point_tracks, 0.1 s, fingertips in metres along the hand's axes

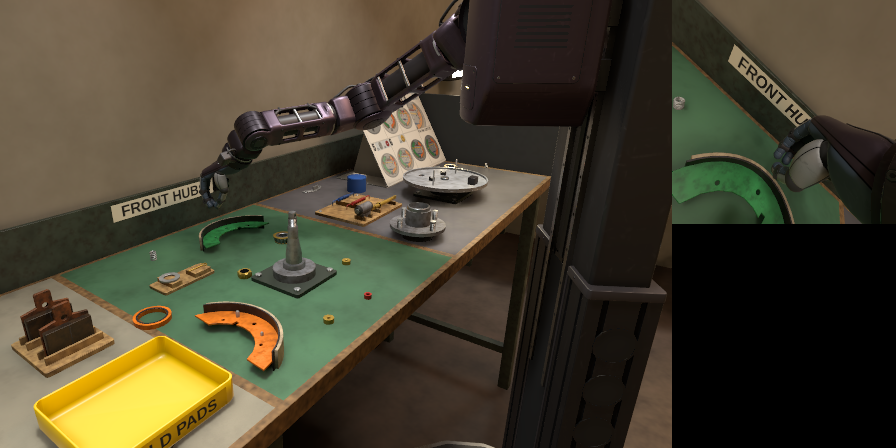R -270 -44 1055, -7 93 35, -85 -24 46, 4, tips 14 33 102, 19 49 104, 5 50 103, -8 34 54, -18 33 49. Base. Camera 412, 0 -93 -36
0: (213.1, 150.2, 1.013)
1: (218.3, 204.5, 1.050)
2: (210.3, 202.1, 1.061)
3 thumb: (0.014, 0.033, 0.102)
4 index: (0.019, 0.049, 0.104)
5 middle: (0.005, 0.050, 0.103)
6 ring: (-0.008, 0.034, 0.054)
7 little: (-0.018, 0.033, 0.049)
base: (0.000, 0.000, 0.000)

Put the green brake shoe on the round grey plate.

0: (210.2, 152.0, 1.014)
1: (219.3, 206.1, 1.050)
2: (209.5, 203.7, 1.064)
3 thumb: (0.013, 0.024, 0.105)
4 index: (0.020, 0.055, 0.106)
5 middle: (0.005, 0.055, 0.105)
6 ring: (-0.008, 0.034, 0.055)
7 little: (-0.018, 0.033, 0.050)
